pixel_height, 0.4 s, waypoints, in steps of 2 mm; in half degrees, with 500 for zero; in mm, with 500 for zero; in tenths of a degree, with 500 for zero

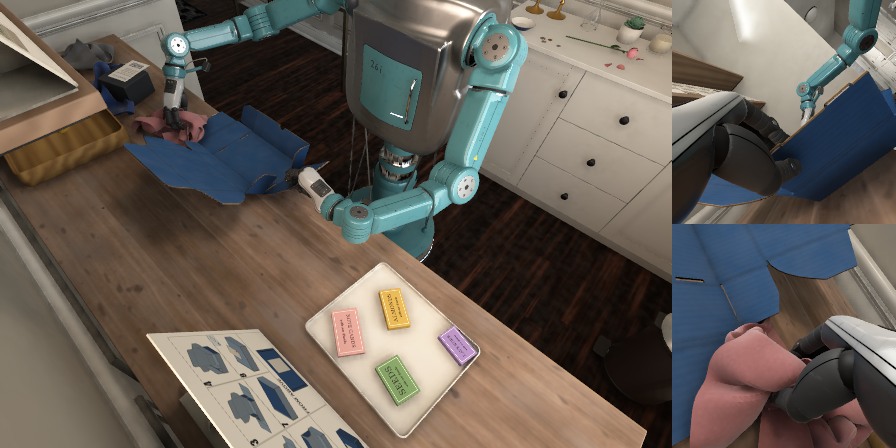R -462 745 953, 0 100 0, -22 0 -98, 5, tips 15 40 121, 20 60 124, 4 60 124. L -85 690 649, -57 64 52, 47 77 -43, 0, tips 17 -41 122, 22 -53 124, 4 -54 123. Base. Camera 1575, 2 80 60, 100 -3 0

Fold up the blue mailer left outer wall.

R183123417500500500495t503522490i501482494m501489497 L300187443500500500500t502478489i497518491m500506497
